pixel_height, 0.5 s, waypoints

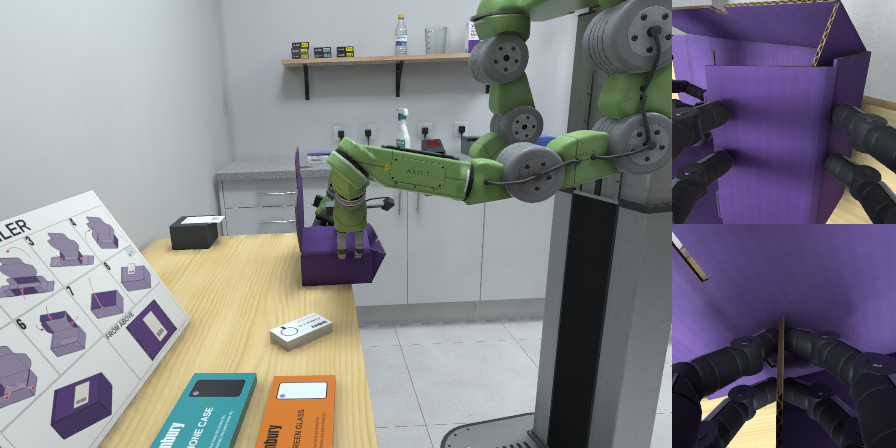R -60 380 1183, -35 93 13, -33 1 -94, 0, tips 18 -7 145, 18 5 145, -18 3 144, -18 -8 145. L 17 300 975, -4 77 64, 5 64 -77, 63, tips 19 38 147, 18 -42 146, -18 -43 146, -18 37 146. Base. Camera 404, -1 26 97, 100 4 0

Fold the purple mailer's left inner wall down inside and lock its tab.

R320250008499500497500t500531479i500458465m500459465r500544466 L346243093510499501508t500503500i500495501m500502500r500503500 B500500500
